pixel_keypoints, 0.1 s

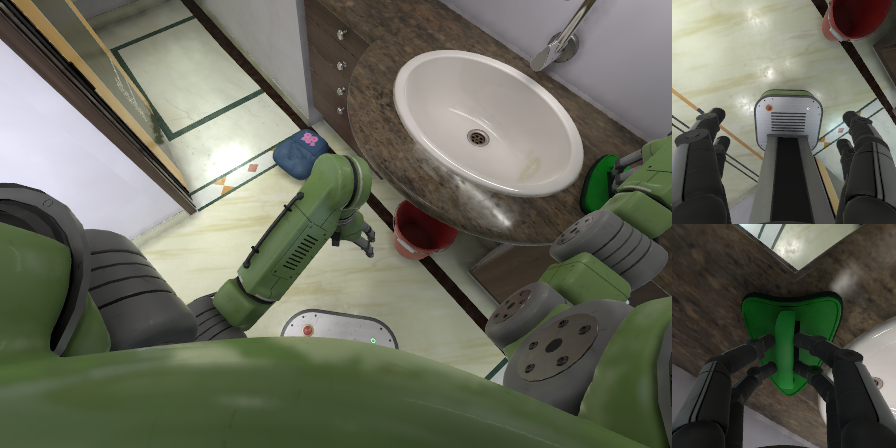R 644 -84 630, 18 38 91, -94 -21 27, 17, tips 19 -16 146, 18 17 146, -18 17 146, -18 -16 146. L 6 39 658, 0 40 92, 99 13 -6, 126, tips 18 74 147, 18 -74 147, -18 -74 147, -18 74 147. Camera 1442, 0 -40 -92

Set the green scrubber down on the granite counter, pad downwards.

R842392501805444500781439502t500500500i500500500m500500500r500500500 L502492500533531500470518500
